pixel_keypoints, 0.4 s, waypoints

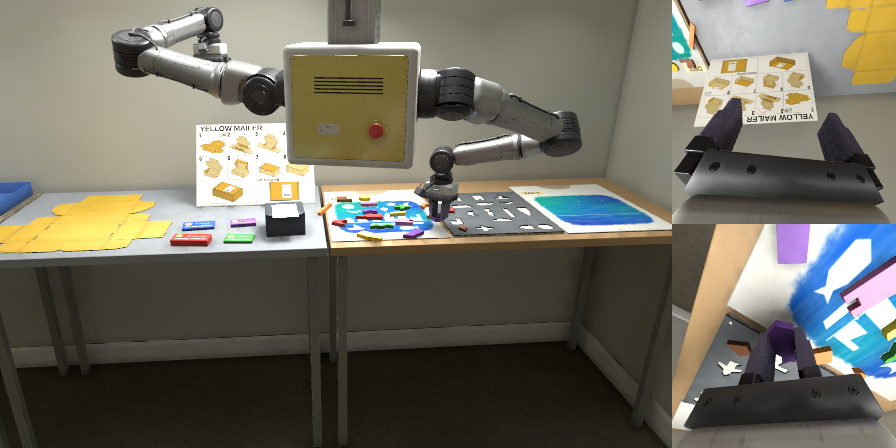R 320 -32 1622, 1 93 36, -79 -22 57, 26. L -397 -471 1677, 1 93 36, -98 -6 17, 94. Base. Camera 613, -1 -93 -36

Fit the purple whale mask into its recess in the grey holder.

R629407558629463555621458556 L373222500 B500500500
